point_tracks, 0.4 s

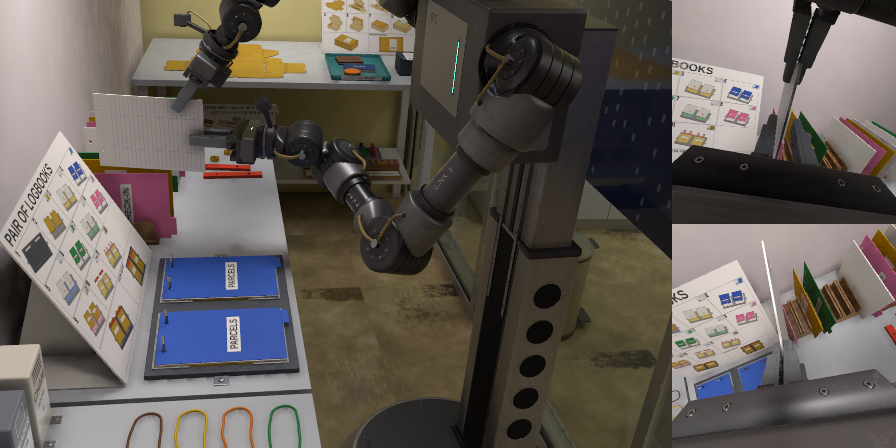R -299 -228 1414, -61 69 39, 5 -45 89, 2. L -269 -168 1444, -100 -6 3, 6 -45 89, 20. Base. Camera 1616, 5 -89 -46
0: (212.4, 54.0, 1.368)
1: (176.4, 105.0, 1.404)
2: (179.3, 101.5, 1.424)
10: (257.9, 139.9, 1.440)
11: (198.8, 132.7, 1.462)
12: (194.1, 139.8, 1.426)
base: (0.000, 0.000, 0.000)

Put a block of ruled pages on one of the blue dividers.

0: (212.5, 54.0, 1.368)
1: (176.6, 104.7, 1.405)
2: (179.2, 101.5, 1.423)
10: (258.0, 139.9, 1.440)
11: (197.9, 134.2, 1.454)
12: (195.3, 138.1, 1.434)
